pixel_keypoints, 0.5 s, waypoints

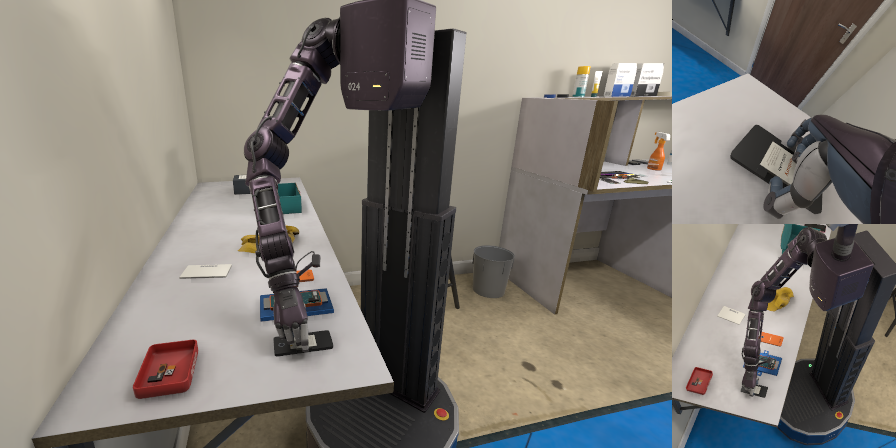R -64 243 767, 18 91 37, 19 34 -92, 28, tips 13 11 91, 13 67 92, 5 36 62, -8 34 55, -18 32 50. Base. Camera 1257, -1 -94 -34

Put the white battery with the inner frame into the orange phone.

R455603501467667497469686506t501505500i501495500m500500500r500500499l501500499 B500500500
